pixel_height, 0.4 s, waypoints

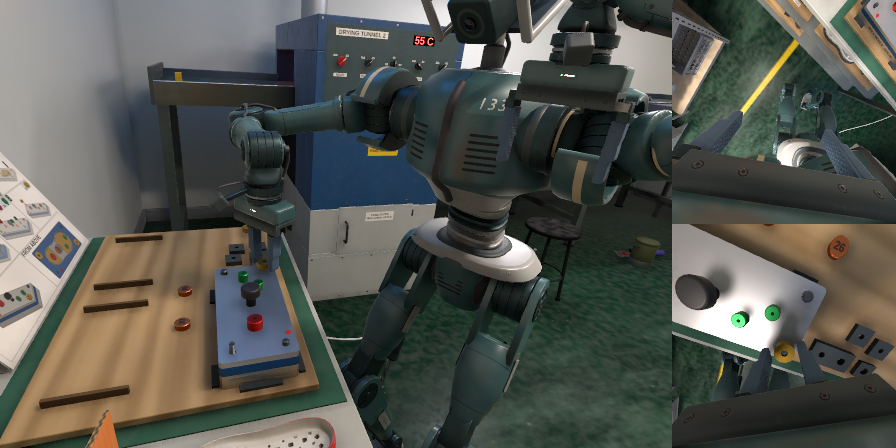R -112 361 640, 0 100 0, -79 0 61, 36. L 289 111 500, 0 100 0, -70 0 71, 110. Base. Camera 444, 3 40 92, 100 -6 0

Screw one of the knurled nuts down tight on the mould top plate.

R264259084500438500478 L548161334 B500500500
